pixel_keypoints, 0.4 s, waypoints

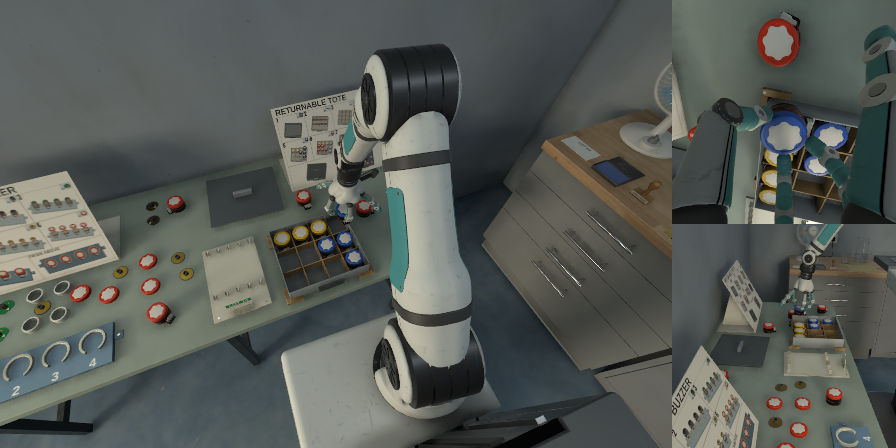R 27 -54 994, -4 48 88, -39 80 -45, 51, tips 0 -33 147, 106 -35 135, 20 27 147, -20 27 147, -106 -35 134. Base. Camera 1687, 0 -58 -82

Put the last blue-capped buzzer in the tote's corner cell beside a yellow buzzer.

R501448500502470497496490504t500503500i500500500m498498500r502498499l500500500 B500500500
